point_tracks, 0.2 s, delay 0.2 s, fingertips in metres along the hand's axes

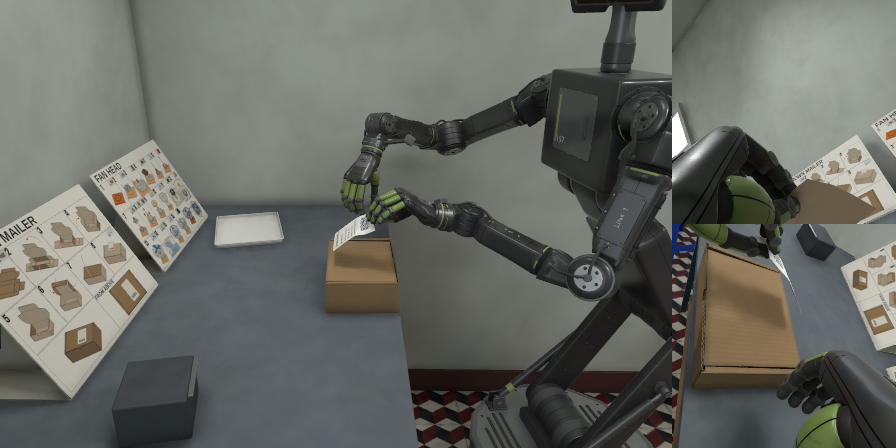R 83 -49 1404, 6 91 41, -59 37 -72, 50, tips 15 14 124, 21 79 125, 4 80 125, -12 80 122, -27 82 109. L 85 -13 1199, -90 44 6, 42 81 40, 0, tips 16 -42 124, 20 -53 125, 4 -53 125, -12 -51 121, -27 -51 109. Base. Camera 605, -2 -93 -36
0: (364.0, 162.1, 1.355)
1: (372.8, 200.4, 1.429)
2: (358.6, 209.4, 1.379)
3 thumb: (0.015, 0.014, 0.124)
4 index: (0.021, 0.079, 0.125)
5 middle: (0.004, 0.080, 0.125)
6 ring: (-0.012, 0.080, 0.122)
7 little: (-0.027, 0.082, 0.109)
10: (419.3, 194.1, 1.192)
11: (373.6, 220.8, 1.203)
12: (370.1, 213.6, 1.195)
13 thumb: (0.016, -0.042, 0.124)
14 index: (0.020, -0.053, 0.125)
15 middle: (0.004, -0.053, 0.125)
16 ring: (-0.012, -0.051, 0.121)
17 little: (-0.027, -0.051, 0.109)
base: (0.000, 0.000, 0.000)

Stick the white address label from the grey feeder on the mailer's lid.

0: (363.6, 161.8, 1.342)
1: (372.5, 200.6, 1.417)
2: (358.2, 209.6, 1.367)
3 thumb: (0.015, 0.015, 0.125)
4 index: (0.021, 0.079, 0.126)
5 middle: (0.004, 0.079, 0.125)
7 little: (-0.027, 0.083, 0.109)
10: (419.5, 204.5, 1.204)
11: (374.3, 230.9, 1.215)
12: (370.9, 223.9, 1.207)
13 thumb: (0.017, -0.053, 0.120)
14 index: (0.020, -0.044, 0.121)
15 middle: (0.004, -0.050, 0.124)
16 ring: (-0.012, -0.050, 0.120)
